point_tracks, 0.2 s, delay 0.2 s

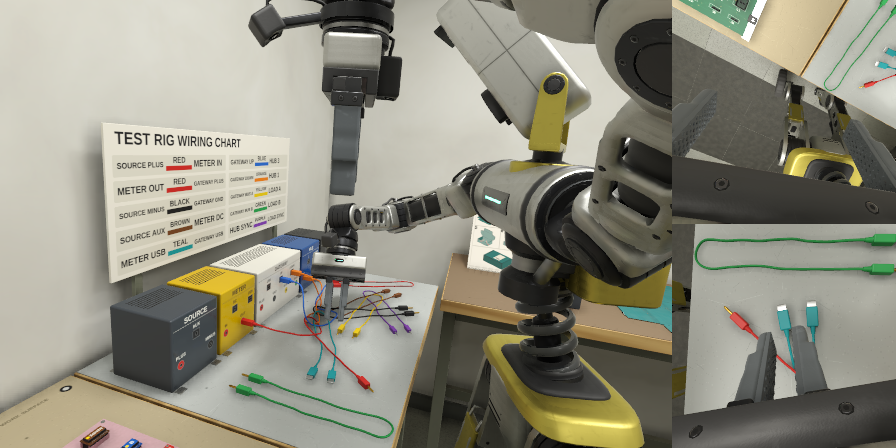R -3 183 780, -10 94 -32, -99 -8 8, 16. L 10 -48 392, -6 98 20, 7 -20 98, 110. Base. Camera 453, 6 -98 -20
0: (339.4, 255.9, 0.819)
1: (342.2, 314.5, 0.779)
2: (324.6, 312.7, 0.782)
10: (353.6, 48.5, 0.368)
11: (347.1, 171.0, 0.455)
12: (341.5, 180.8, 0.328)
base: (0.000, 0.000, 0.000)

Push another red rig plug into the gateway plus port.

0: (342.4, 268.4, 0.806)
1: (358.8, 326.6, 0.778)
2: (342.4, 328.7, 0.765)
